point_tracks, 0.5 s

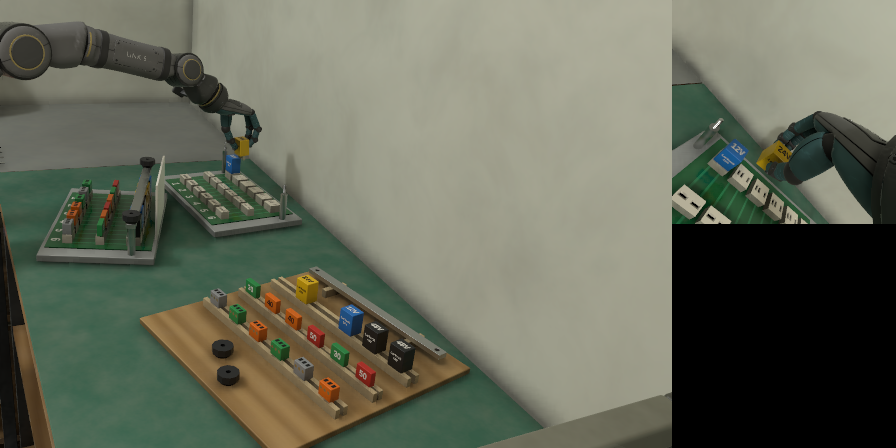R -200 -173 1562, 7 87 49, 84 -32 43, 18, tips 13 22 104, 20 52 106, 5 53 105. Base. Camera 590, 11 -91 -39
0: (233.3, 87.9, 1.502)
1: (233.2, 144.2, 1.553)
2: (249.2, 139.4, 1.570)
3: (0.013, 0.022, 0.104)
4: (0.020, 0.052, 0.106)
5: (0.005, 0.053, 0.105)
base: (0.000, 0.000, 0.000)

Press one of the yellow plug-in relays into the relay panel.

0: (232.7, 96.5, 1.511)
1: (235.7, 151.5, 1.564)
2: (245.5, 148.7, 1.574)
3: (0.014, 0.034, 0.101)
4: (0.019, 0.046, 0.104)
5: (0.005, 0.049, 0.103)
